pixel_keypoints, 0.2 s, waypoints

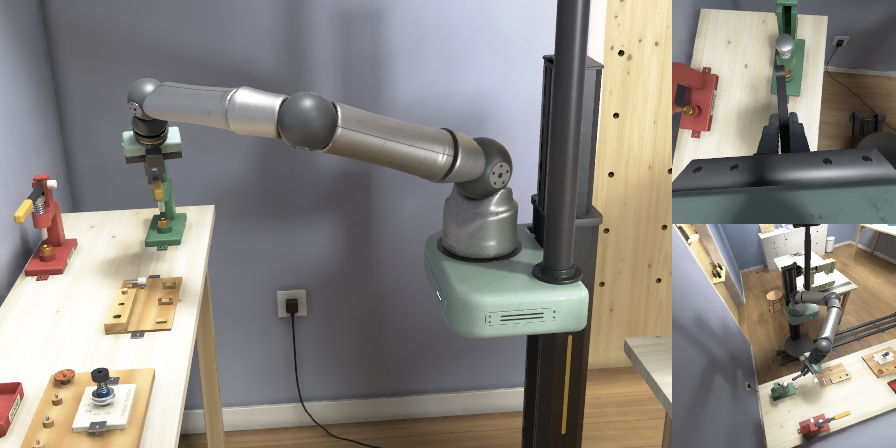R -375 -98 1865, -9 62 78, 97 -13 21, 12. Base. Camera 794, -4 -92 -38

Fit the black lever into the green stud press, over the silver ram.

R316354523314416521326414521 B500500500
